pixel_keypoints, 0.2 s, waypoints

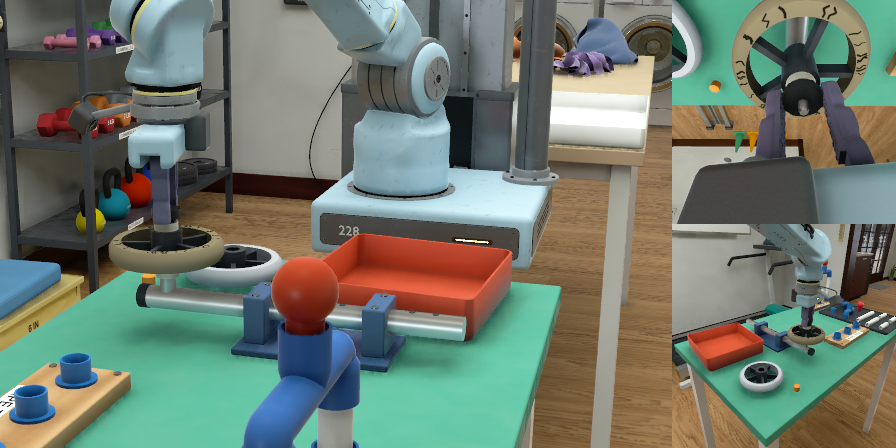R -173 -21 1152, -1 96 26, -6 26 -96, 28. Camera 1198, 1 -97 -26

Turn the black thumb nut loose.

R321294499321464486329470511
